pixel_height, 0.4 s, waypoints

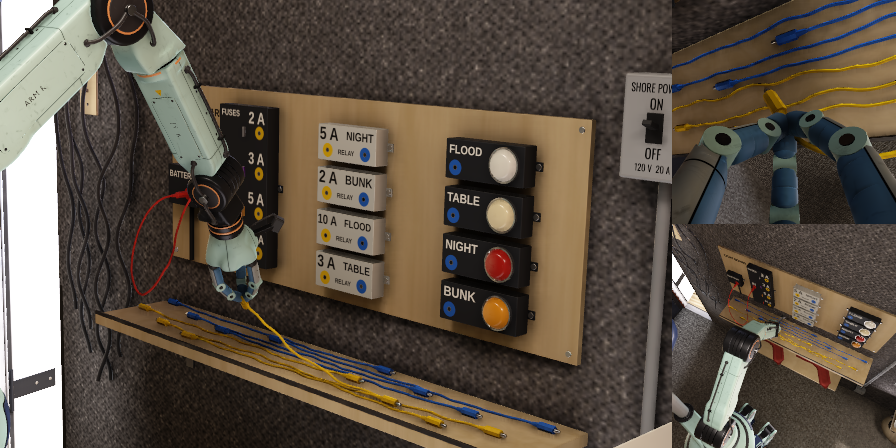R -155 466 1905, 13 85 51, -1 52 -85, 0, tips 0 -3 147, 5 5 148, -6 4 148. Base. Camera 583, 0 18 98, 100 -2 0

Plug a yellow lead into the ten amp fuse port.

R229280135496524483570t500540462i455473439m546473438 B500500500
